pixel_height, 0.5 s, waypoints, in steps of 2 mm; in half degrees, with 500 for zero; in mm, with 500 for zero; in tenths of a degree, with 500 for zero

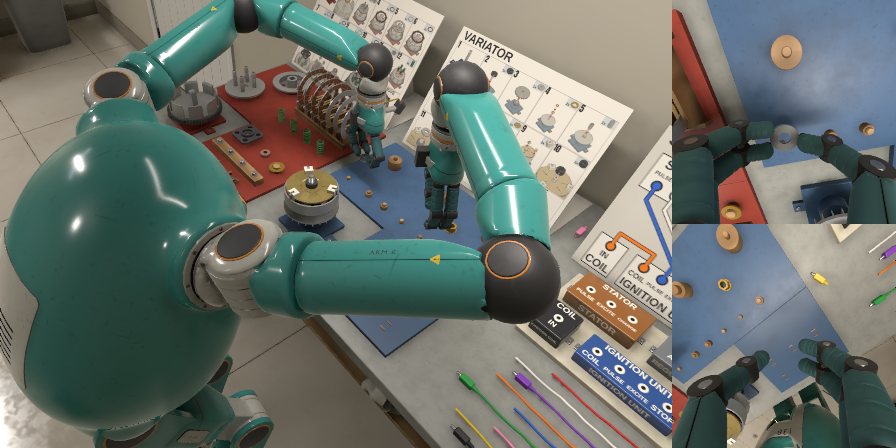R 187 613 645, 0 100 0, 7 0 -100, 30, tips 0 -24 146, 12 23 147, -12 23 147. L 94 737 942, 1 100 0, 39 0 -92, 21, tips 0 21 130, 12 -17 131, -12 -17 131. Base. Camera 1644, 3 71 70, 100 -4 0

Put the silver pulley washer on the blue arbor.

R432211515500500500499t500500500i500500500m500500500 L330160491500500500485t500496498i500503499m500503499 B500500500
